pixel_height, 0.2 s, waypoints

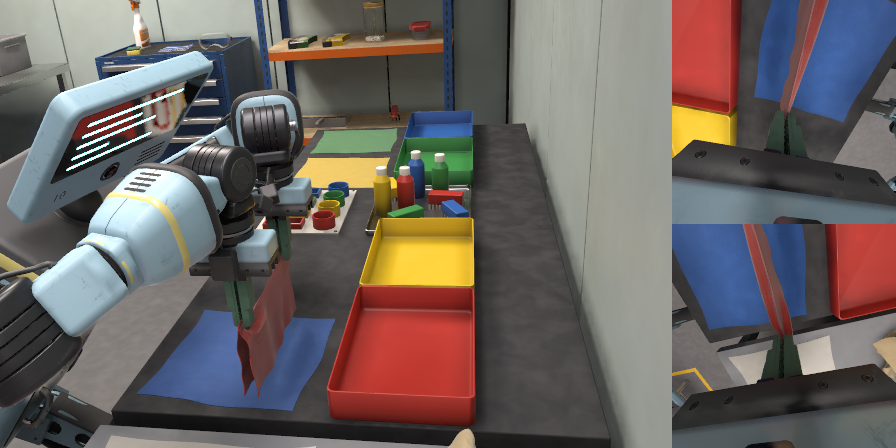R -166 468 797, 1 100 0, 98 -1 -19, 3. L -127 470 996, 1 100 1, -98 1 19, 3. Base. Camera 618, -3 39 92, 100 8 0

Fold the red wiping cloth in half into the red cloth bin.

R242315149500500500503 L282250148500500500503
